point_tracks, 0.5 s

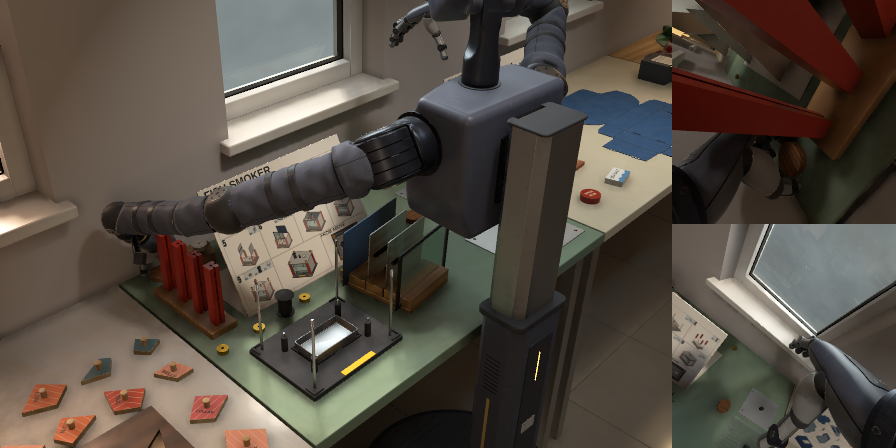R 196 -409 1791, 1 85 53, -75 -34 56, 96, tips 15 -26 114, 21 121 115, 4 121 116, -13 121 112, -29 118 92. L -423 110 1813, -24 67 70, -87 18 -47, 39, tips 15 -10 125, 15 -84 126, 6 -43 74, -10 -40 66, -21 -39 60. Base. Camera 1062, -1 -85 -53
0: (419.9, 0.4, 1.727)
1: (437.5, 56.4, 1.758)
2: (397.8, 46.0, 1.823)
3: (0.015, -0.026, 0.114)
4: (0.021, 0.121, 0.115)
5: (0.004, 0.121, 0.116)
6: (-0.013, 0.121, 0.112)
7: (-0.029, 0.118, 0.092)
10: (163.7, 236.0, 1.728)
11: (147.5, 271.1, 1.799)
12: (171.3, 266.1, 1.827)
13: (0.015, -0.010, 0.125)
14: (0.015, -0.084, 0.126)
15: (0.006, -0.043, 0.074)
16: (-0.010, -0.040, 0.066)
17: (-0.021, -0.039, 0.060)
base: (0.000, 0.000, 0.000)

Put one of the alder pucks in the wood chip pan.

3: (0.015, -0.027, 0.114)
5: (0.004, 0.122, 0.116)
6: (-0.013, 0.122, 0.113)
7: (-0.028, 0.117, 0.093)
10: (163.7, 235.9, 1.728)
11: (149.8, 270.5, 1.802)
12: (169.1, 266.5, 1.824)
13: (0.015, -0.019, 0.124)
14: (0.015, -0.074, 0.125)
